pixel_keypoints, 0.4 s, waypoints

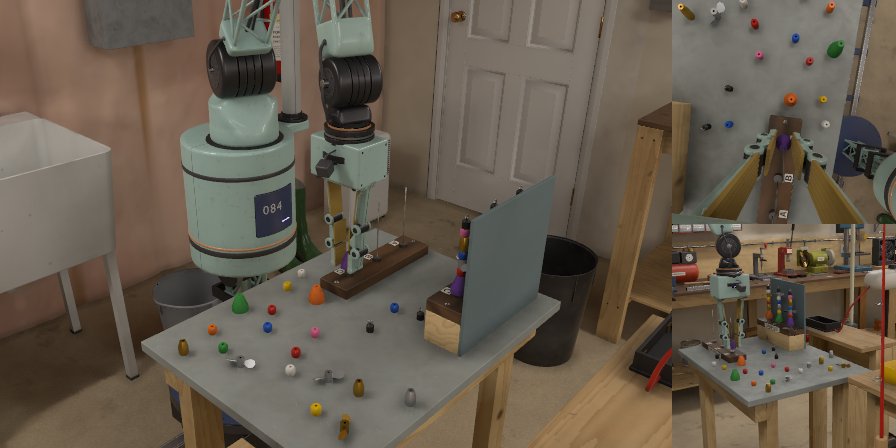R 21 61 1301, -1 90 43, -73 -30 62, 29. Camera 682, 1 -90 -43

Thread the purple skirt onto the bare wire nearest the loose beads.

R511468504518560505502548502
